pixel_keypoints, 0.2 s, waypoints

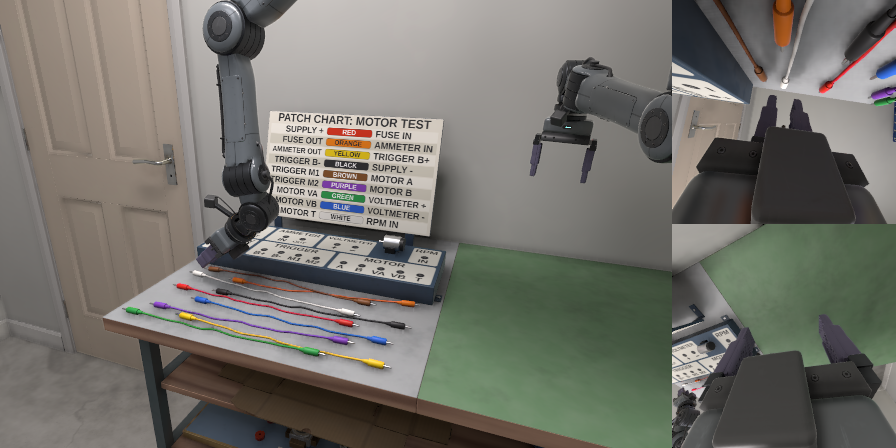R 509 -116 1000, -2 93 36, 86 20 -47, 94. L -305 81 1037, -68 52 52, -42 31 -85, 22. Base. Camera 1353, 1 -94 -34

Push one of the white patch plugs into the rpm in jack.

R731344500693419500747429499 L400513501366556501378546501 B500500500
